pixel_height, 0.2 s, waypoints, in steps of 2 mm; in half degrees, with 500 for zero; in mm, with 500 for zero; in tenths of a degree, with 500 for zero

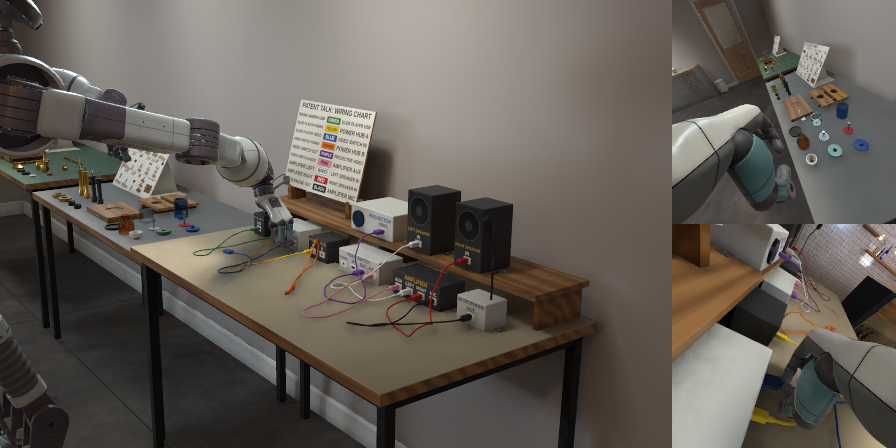R -171 750 2527, 0 100 5, 48 4 -88, 0, tips 22 47 134, 28 65 136, 8 54 89. L -728 533 2824, 20 97 14, 59 0 -81, 11, tips 24 -36 133, 26 -80 135, 8 -54 93. Base. Camera 1571, 0 26 97, 100 0 0

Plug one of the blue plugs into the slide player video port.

R281246410508495499501t503507497i501492495m501500499 L122161518500500500501t500500500i500500501m500500500 B500500500
